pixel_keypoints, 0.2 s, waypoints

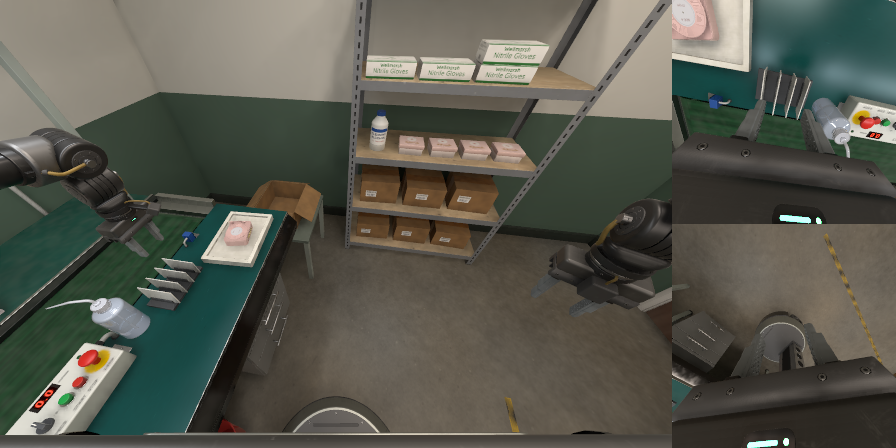R 447 155 454, 0 70 72, 80 43 -42, 56. L -530 59 640, 0 70 72, -17 71 -69, 50. Base. Head 0 46. Camera 741, 0 -70 -72

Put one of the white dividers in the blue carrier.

R771564494697598496742630496 L286483496305544497323516497 B535500507
